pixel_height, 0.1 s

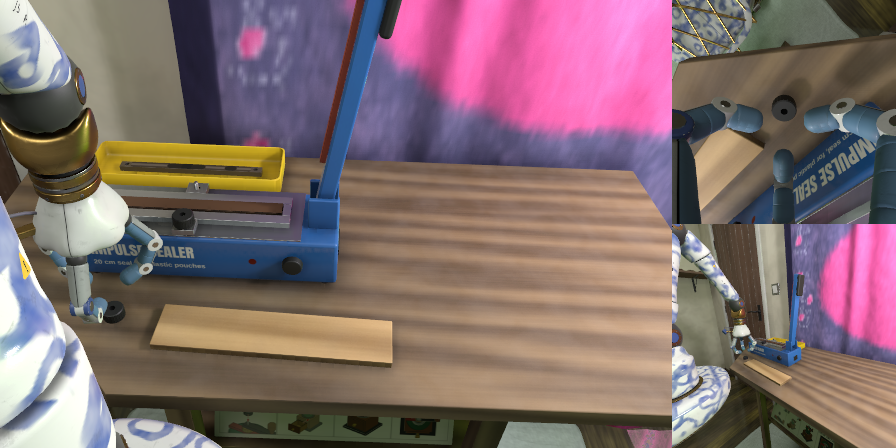R -244 482 440, 0 100 1, -10 -1 100, 37, tips 0 -27 133, 23 13 132, -23 13 133. Base. Camera 527, 2 65 76, 100 -3 0

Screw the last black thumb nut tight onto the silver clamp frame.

R109302024500500500501t500500500i500500500m500500500 B500500500
